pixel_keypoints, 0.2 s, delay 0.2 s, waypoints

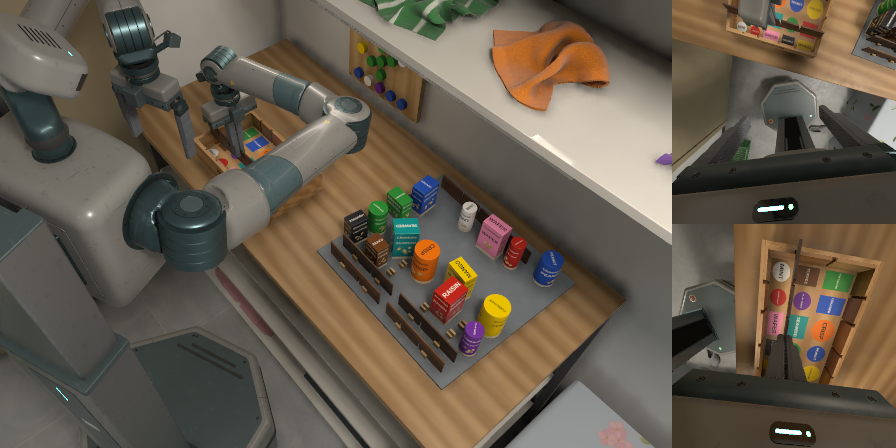R -256 -193 1517, 3 65 76, 77 -50 40, 3. L -359 -174 1202, -1 62 78, 89 37 -28, 128. Base. Camera 1177, 0 -62 -79

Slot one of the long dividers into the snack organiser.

R396344505401397508406393506 L313305500 B500500500
